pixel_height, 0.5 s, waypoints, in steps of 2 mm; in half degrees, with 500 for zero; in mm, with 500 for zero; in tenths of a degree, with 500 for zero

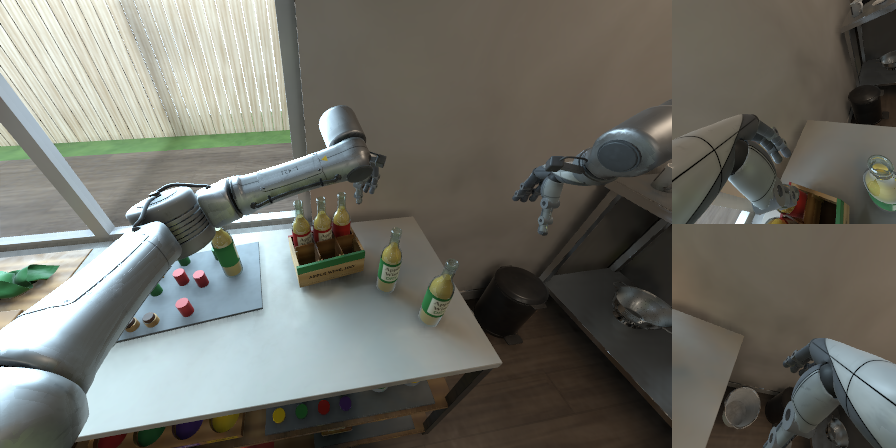R 437 355 460, -1 100 0, 22 1 98, 104, tips 9 -10 133, 25 112 135, 7 113 135, -11 113 131. L 78 392 586, 0 100 1, -49 1 -87, 42, tips 14 -22 134, 26 -80 135, 7 -80 135, -11 -43 71. Base. Camera 1487, 0 65 76, 100 0 0

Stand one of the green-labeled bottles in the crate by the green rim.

R529210566500500500500t500500500i500500500r500500500 L396214543499527500500t499500500r500500499 B500500500
